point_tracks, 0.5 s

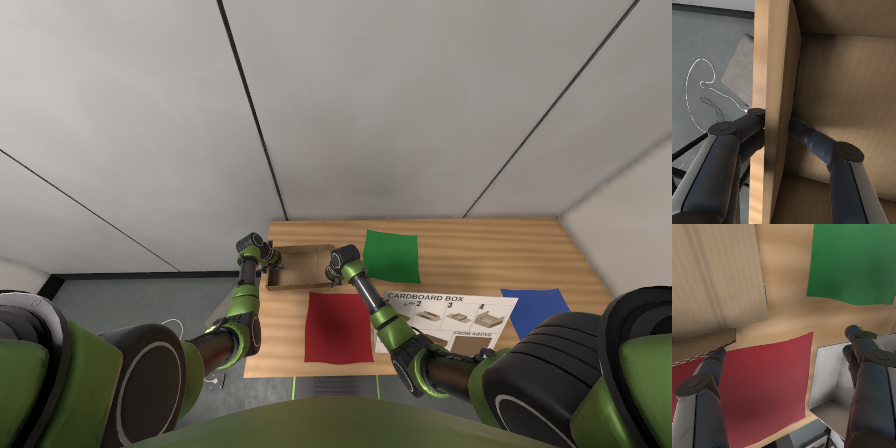R 50 239 929, 38 50 78, 92 -27 -27, 126, tips 0 -75 145, 12 73 147, -12 74 147. L -295 208 1018, -22 57 80, 97 6 22, 4, tips 0 11 143, 12 -9 145, -12 -10 145. Base. Camera 979, 0 -56 -83
0: (336.3, 271.2, 0.835)
1: (330.9, 284.2, 0.949)
2: (363.9, 277.1, 0.909)
3: (0.000, -0.075, 0.145)
4: (0.012, 0.073, 0.147)
5: (-0.012, 0.074, 0.147)
10: (269.7, 257.1, 0.923)
11: (272.8, 268.9, 1.021)
12: (267.4, 268.8, 1.016)
13: (0.000, 0.011, 0.143)
14: (0.012, -0.009, 0.145)
15: (-0.012, -0.010, 0.145)
base: (0.000, 0.000, 0.000)

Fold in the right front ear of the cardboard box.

0: (330.7, 258.8, 0.867)
1: (326.1, 272.9, 0.981)
2: (357.8, 265.5, 0.941)
5: (-0.012, 0.073, 0.147)
10: (270.2, 257.7, 0.927)
11: (272.7, 269.4, 1.024)
12: (268.2, 269.3, 1.020)
13: (0.000, 0.001, 0.140)
14: (0.012, 0.009, 0.135)
15: (-0.012, 0.007, 0.136)
